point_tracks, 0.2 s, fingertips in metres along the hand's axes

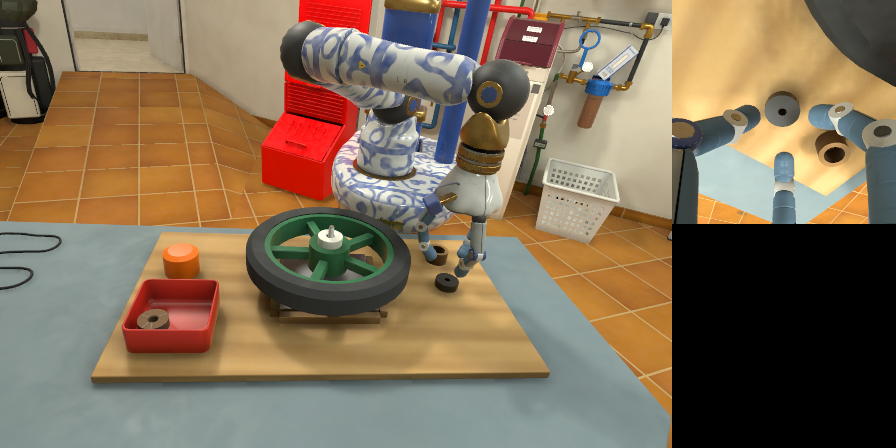R 179 50 668, -9 87 49, -20 -50 84, 44, tips 0 -30 147, 26 15 147, -26 15 147. Camera 1277, 9 -87 -49
0: (470.7, 184.8, 0.609)
1: (460.7, 268.0, 0.641)
2: (442.9, 244.4, 0.695)
3 thumb: (0.000, -0.030, 0.147)
4 index: (0.026, 0.015, 0.147)
5 middle: (-0.026, 0.015, 0.147)

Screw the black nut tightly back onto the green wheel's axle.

0: (470.6, 184.9, 0.609)
1: (460.6, 268.1, 0.641)
2: (442.8, 244.6, 0.695)
4 index: (0.027, 0.016, 0.147)
